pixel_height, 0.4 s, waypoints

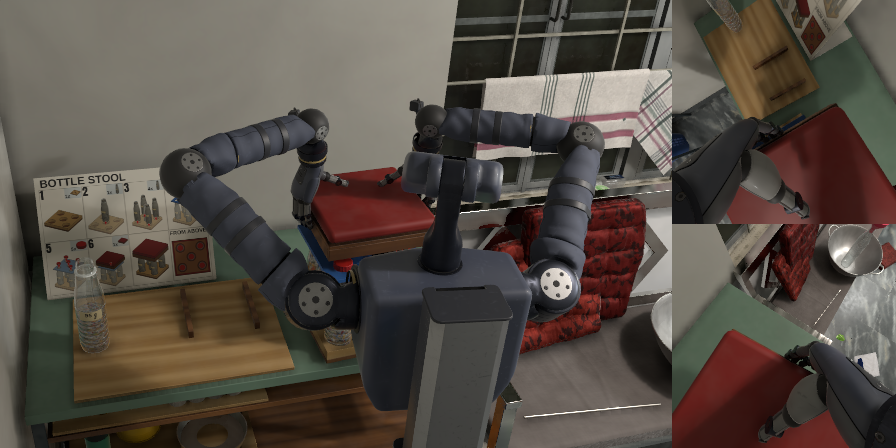R 197 926 1628, -62 78 4, 75 58 31, 96, tips 15 -12 123, 21 106 124, 4 108 125, -13 108 122, -28 104 102. L 23 923 1571, 59 73 35, 69 -68 24, 96, tips 15 12 123, 21 -106 124, 4 -109 125, -12 -108 121, -28 -104 102. Base. Camera 1255, 3 53 85, 100 -5 0

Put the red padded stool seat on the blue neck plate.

R393206321498497505493t500500500i500486503m500480502r501488502 L326213325502499495493t500500500i499515504m499520502r500509503l500500500 B500500500
